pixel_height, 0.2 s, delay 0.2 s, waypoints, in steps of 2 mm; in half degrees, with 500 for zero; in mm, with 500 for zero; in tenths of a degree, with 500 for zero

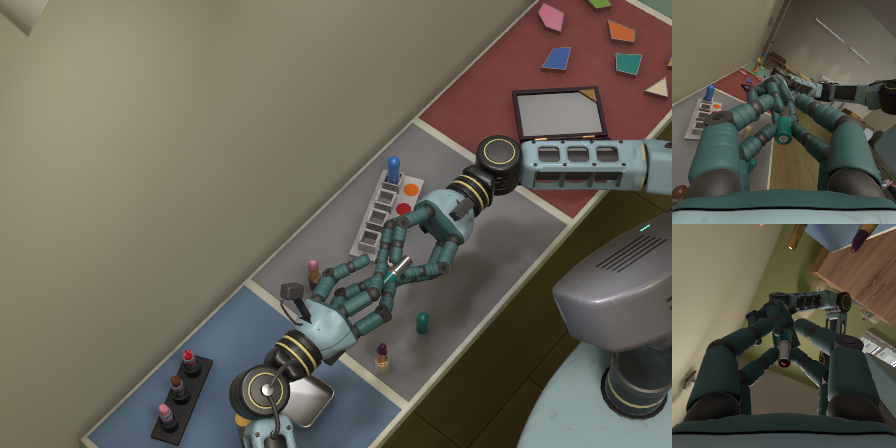R 37 1310 754, -67 0 -74, 64 50 -58, 21, tips 19 -18 131, 19 18 131, -19 13 130, -19 -13 130. L 5 1276 718, 67 0 74, 64 -50 -58, 20, tips 19 18 131, 19 -18 131, -19 -15 130, -19 15 130. Base. Camera 2288, -3 85 53, 100 4 0

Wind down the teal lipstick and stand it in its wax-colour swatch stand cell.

R398264489500500500501i500500500m500485493r500515493 L374277506500500500507t500505500i500495500m500495500r500505500 B500500500
